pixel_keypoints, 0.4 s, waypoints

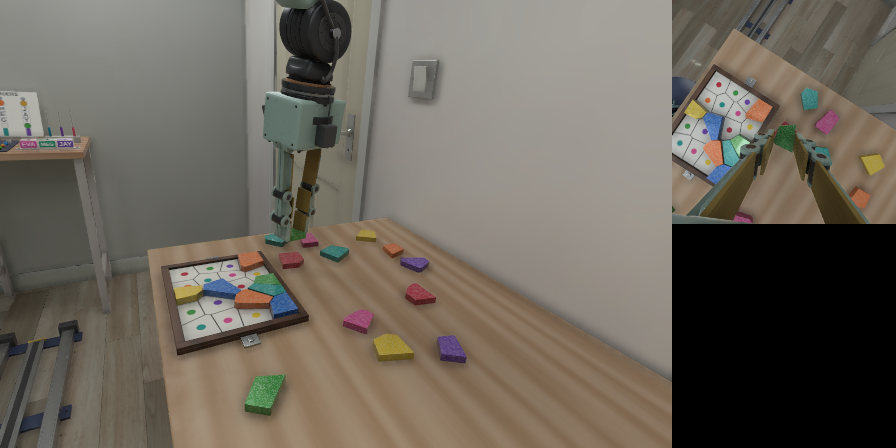R -85 -1 709, -16 89 44, 60 -26 75, 38. Camera 356, 7 -93 -37

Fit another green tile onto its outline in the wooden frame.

R430411477416509465428495473
